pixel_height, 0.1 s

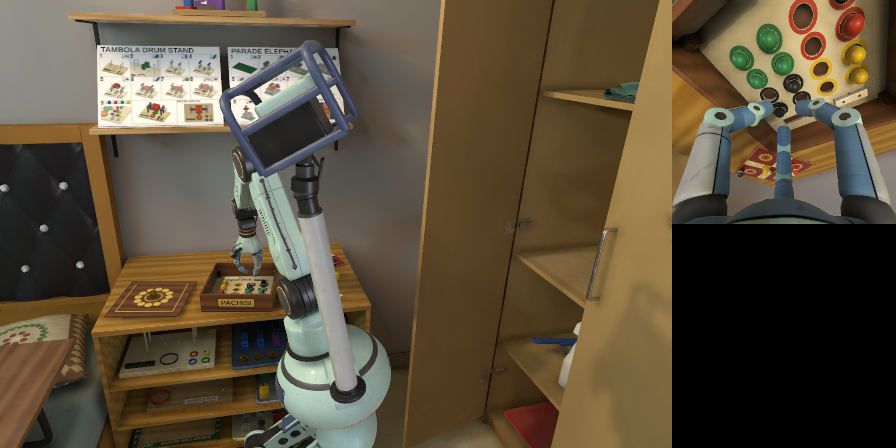R -290 762 1485, 4 99 12, -53 -8 84, 30, tips 0 -23 146, 20 12 146, -20 11 146. Base. Camera 858, 0 36 93, 100 -1 0

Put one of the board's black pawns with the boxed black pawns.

R261262101501500502501t500499500i500499500m499501501 B500500500
